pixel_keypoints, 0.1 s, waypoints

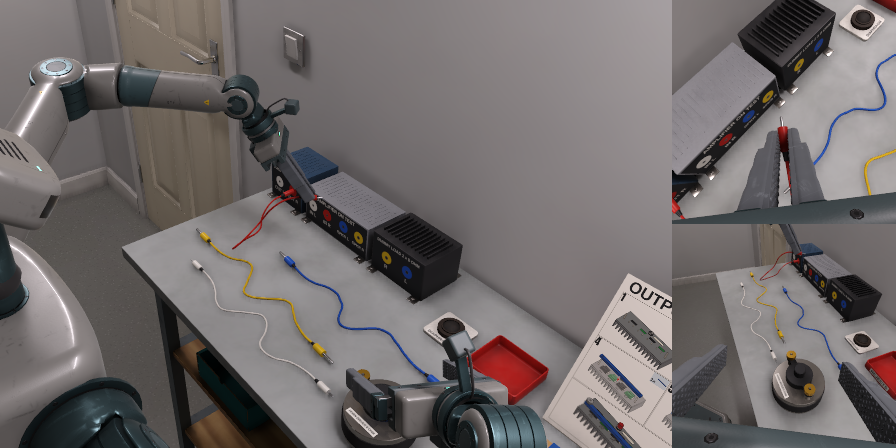R 89 202 898, -28 -4 96, 96 -3 28, 128. L -61 -66 1445, 50 71 50, -1 58 -82, 10. Base. Camera 974, 3 -81 -58

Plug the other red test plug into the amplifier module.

R602763500512731500615716500 L429373514460437522458430516 B500500500
